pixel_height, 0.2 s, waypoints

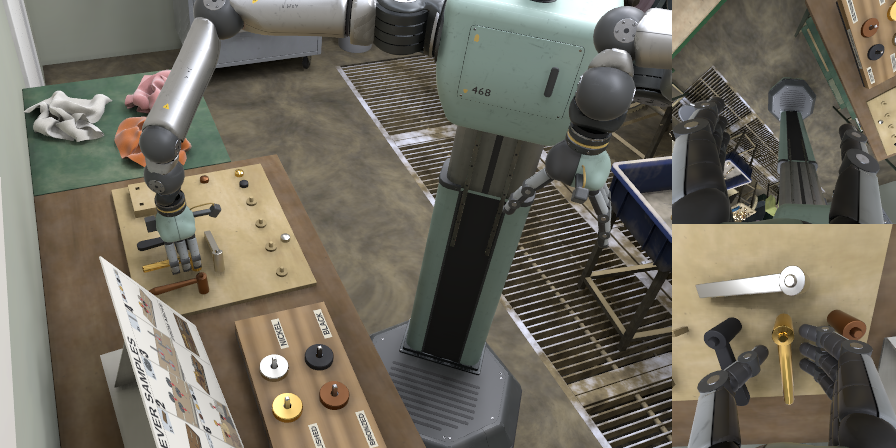R -260 1106 1067, 7 100 3, 36 1 -93, 36, tips 0 -27 145, 23 25 147, 0 26 147, -23 25 147. L 401 733 830, 0 100 0, -95 0 31, 126, tips 0 76 145, 23 -74 147, 0 -74 147, -23 -74 147. Base. Camera 1160, 4 68 73, 100 -6 0

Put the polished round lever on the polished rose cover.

R182256054499501501488t500505500i500495500m500493500r500493500 L557217428500500500500 B500500500
